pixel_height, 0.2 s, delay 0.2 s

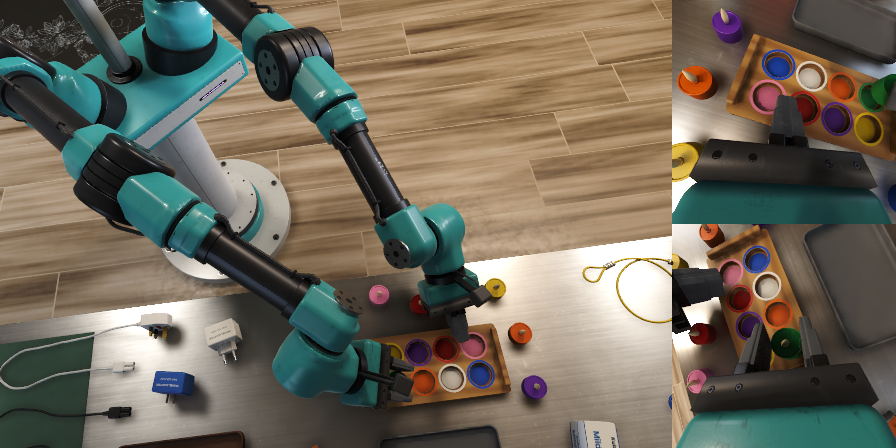R 52 801 88, 73 67 -9, -13 0 -99, 37. L 163 828 175, 23 57 -79, -96 0 -28, 0. Camera 864, -6 90 43, 100 7 0

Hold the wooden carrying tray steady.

R398382052500500500494 L458331032500500500501
